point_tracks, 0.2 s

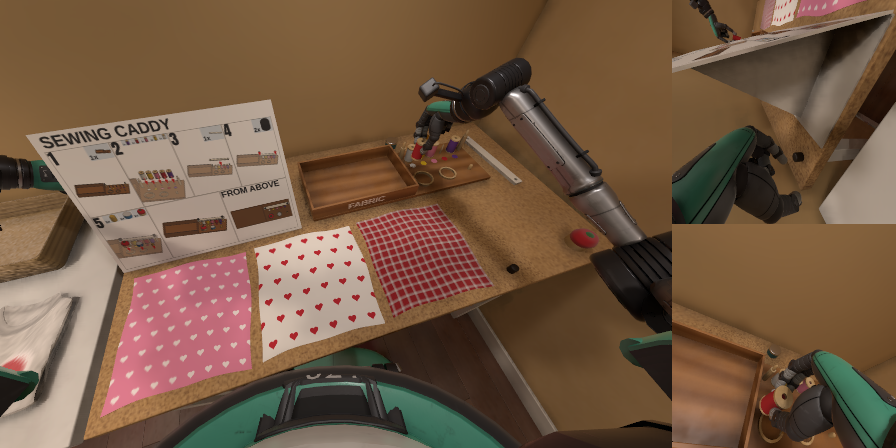R 221 -203 572, -10 54 83, -3 -84 54, 21, tips 16 29 124, 24 65 125, 7 64 125, -10 43 56, -22 42 51. L -576 -90 581, -11 2 99, -98 14 -11, 24, tips 15 -19 124, 16 -74 125, 6 -43 75, -10 -40 66, -22 -39 60. Base. Camera 1297, 0 -57 -82
0: (445.6, 95.7, 0.472)
1: (423.5, 148.8, 0.560)
2: (419.7, 138.4, 0.583)
3: (0.016, 0.029, 0.124)
4: (0.024, 0.065, 0.125)
5: (0.007, 0.064, 0.125)
6: (-0.010, 0.043, 0.056)
7: (-0.022, 0.042, 0.051)
10: (61.9, 178.3, 0.462)
11: (103.5, 189.4, 0.579)
12: (122.2, 187.3, 0.584)
13: (0.015, -0.019, 0.124)
14: (0.016, -0.074, 0.125)
15: (0.006, -0.043, 0.075)
16: (-0.010, -0.040, 0.066)
17: (-0.022, -0.039, 0.060)
base: (0.000, 0.000, 0.000)

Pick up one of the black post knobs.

0: (445.6, 95.7, 0.471)
1: (422.8, 146.9, 0.564)
2: (420.4, 140.2, 0.579)
3: (0.017, 0.038, 0.122)
4: (0.023, 0.061, 0.124)
5: (0.007, 0.059, 0.124)
6: (-0.010, 0.044, 0.056)
7: (-0.021, 0.042, 0.051)
10: (78.0, 177.3, 0.479)
11: (115.4, 188.2, 0.596)
12: (133.1, 186.2, 0.600)
13: (0.015, -0.020, 0.124)
14: (0.015, -0.074, 0.125)
15: (0.007, -0.043, 0.075)
17: (-0.021, -0.039, 0.060)
